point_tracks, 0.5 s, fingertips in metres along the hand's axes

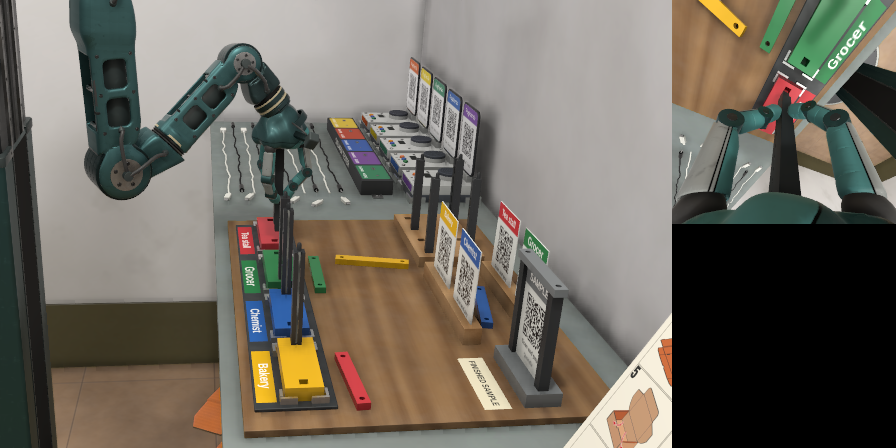R -102 -55 1519, -4 93 37, -99 1 -16, 12, tips 0 -12 151, 13 7 151, -13 8 151. Base. Camera 633, 5 -93 -36
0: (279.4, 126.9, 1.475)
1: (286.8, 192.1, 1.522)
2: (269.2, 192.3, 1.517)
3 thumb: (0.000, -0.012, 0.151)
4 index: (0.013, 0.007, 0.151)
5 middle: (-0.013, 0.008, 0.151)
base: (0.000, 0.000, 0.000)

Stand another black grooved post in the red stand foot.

0: (276.6, 132.5, 1.476)
1: (280.6, 197.6, 1.522)
2: (269.4, 197.7, 1.519)
3 thumb: (0.000, -0.001, 0.144)
4 index: (-0.007, -0.001, 0.138)
5 middle: (0.007, 0.001, 0.139)
